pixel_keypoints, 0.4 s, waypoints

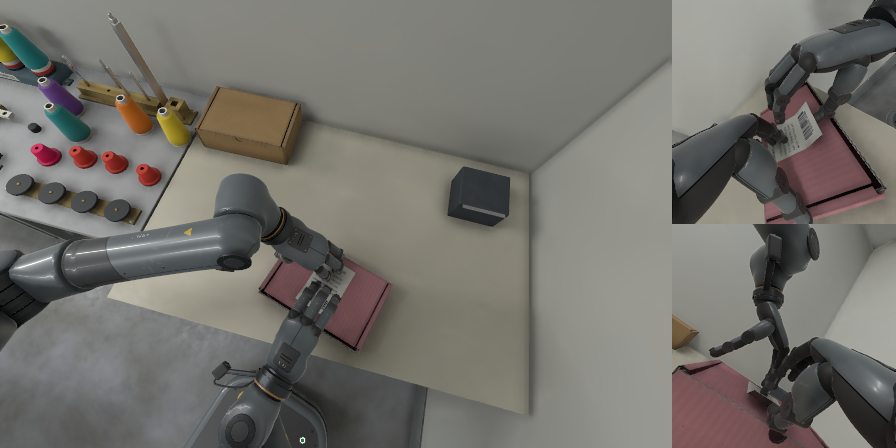R -41 147 574, 39 -41 83, 36 -76 -54, 47, tips 18 17 122, 27 80 125, 6 80 125, -16 80 121. L -61 82 616, -8 31 95, -94 -35 4, 96, tips 17 13 122, 28 -95 126, 6 -107 124, -18 -107 121. Base. Camera 695, 5 -38 -92

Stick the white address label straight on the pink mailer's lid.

R435729451465667468478628451t498485498i500501500m500500500r500499500 L468538514442545508492571514t500501500i500500499m500502501r500500500 B500500500
